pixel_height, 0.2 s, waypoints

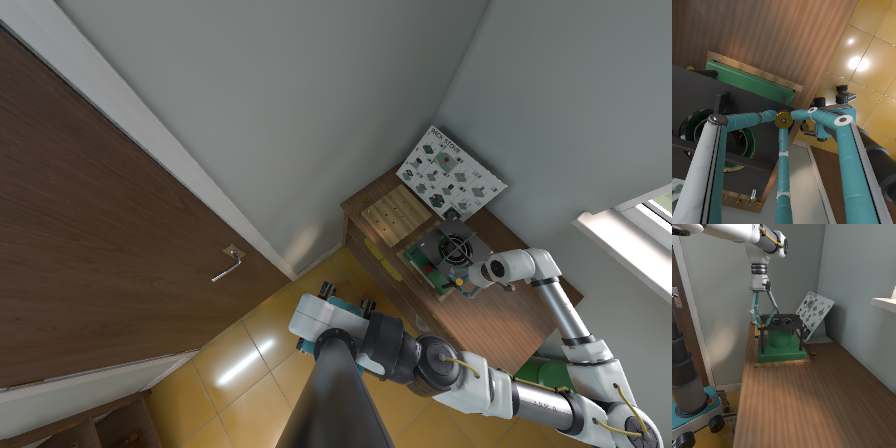R 461 935 137, 0 100 0, -89 0 -46, 21, tips 0 -18 198, 15 9 199, -13 7 199. Base. Camera 1137, -1 93 37, 100 1 0

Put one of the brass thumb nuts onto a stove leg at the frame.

R458280201500578500485t500518494i481483490m516488493 B500500500
